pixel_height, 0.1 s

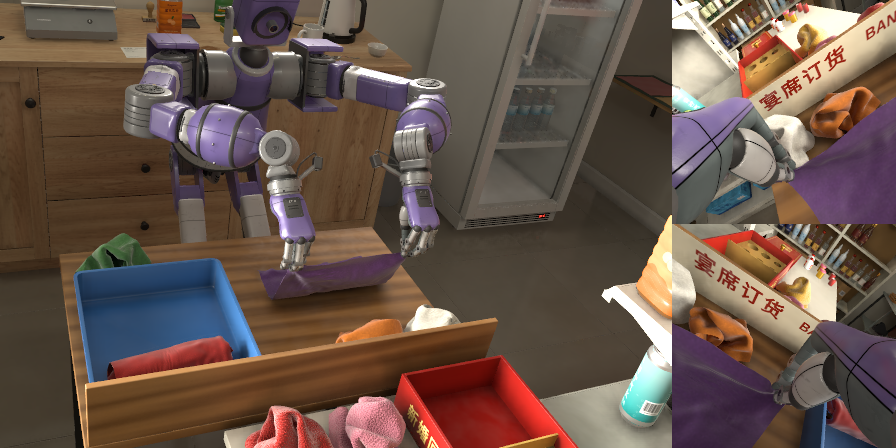R 46 777 1113, 5 100 2, 38 0 -92, 0, tips 13 42 125, 20 51 126, 4 51 126, -12 47 122. L 271 777 1205, -5 100 -2, -38 0 92, 0, tips 12 -41 125, 19 -48 125, 4 -47 125, -12 -47 122. Base. Camera 927, 8 52 85, 99 -16 0

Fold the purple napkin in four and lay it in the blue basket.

R297273133500500500500t503519492i499488495m501495498r500501500 L406260134500500500500t505479493i501510496m501503497r500500500 B500500500
